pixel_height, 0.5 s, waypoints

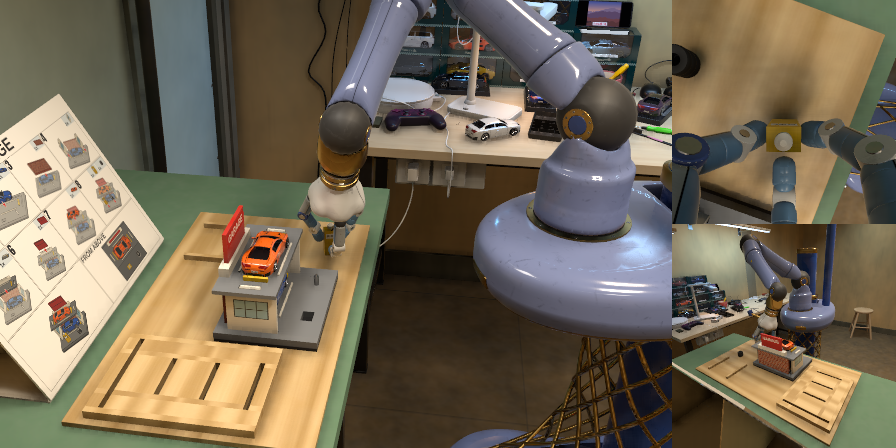R -5 641 1103, -8 93 36, 94 19 -29, 24, tips 0 -21 147, 17 11 147, -16 10 146. Base. Camera 684, 0 49 87, 100 0 0

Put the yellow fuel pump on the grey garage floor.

R331237043500500500476t500509496i489492494m509495495 B500500500
